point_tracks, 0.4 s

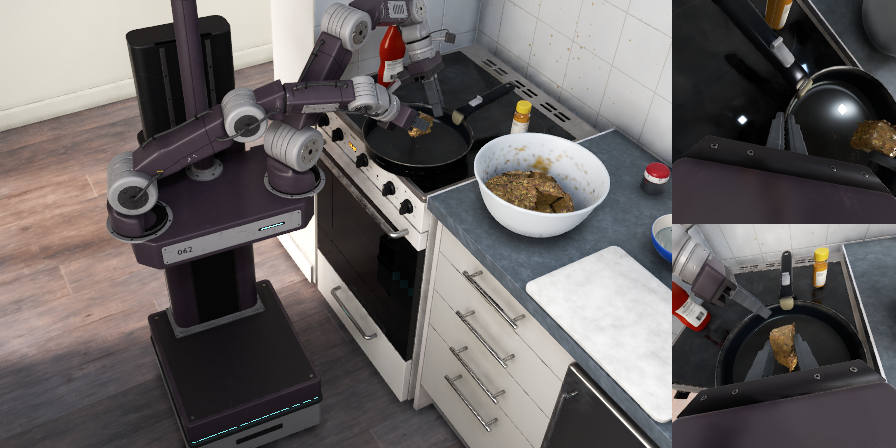R 198 -247 1859, 55 11 83, 70 48 -53, 32. L 267 -293 1985, 32 90 31, -47 43 -77, 4. Camera 1143, 1 -75 -67
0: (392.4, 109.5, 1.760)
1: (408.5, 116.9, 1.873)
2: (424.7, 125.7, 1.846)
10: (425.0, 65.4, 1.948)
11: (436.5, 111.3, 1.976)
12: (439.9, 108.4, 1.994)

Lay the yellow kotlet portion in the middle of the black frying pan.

0: (394.0, 127.1, 1.807)
1: (408.9, 133.1, 1.921)
2: (424.8, 141.8, 1.894)
10: (425.0, 65.0, 1.946)
11: (436.8, 110.8, 1.976)
12: (439.6, 108.3, 1.991)
